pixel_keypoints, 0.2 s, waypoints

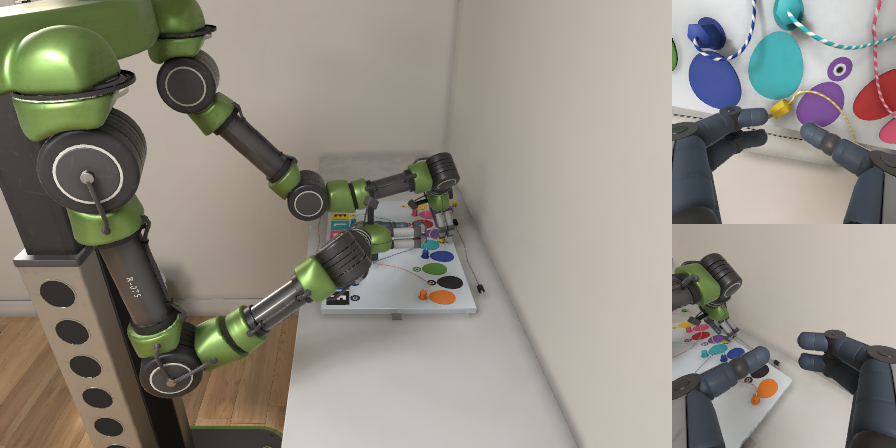R 162 7 1005, 84 -19 51, 54 17 -82, 25, tips 0 -22 129, 12 21 130, -12 21 131. L 302 22 1393, 20 84 50, -13 -48 87, 29, tips 0 24 130, 12 -22 130, -12 -22 131. Base. Camera 1629, -3 -87 -50

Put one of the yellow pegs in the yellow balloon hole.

R530521500569501502585506497t500500500i500500500m500500500 L600452501603502496604512501t500500500i500499501m500499500 B500500500
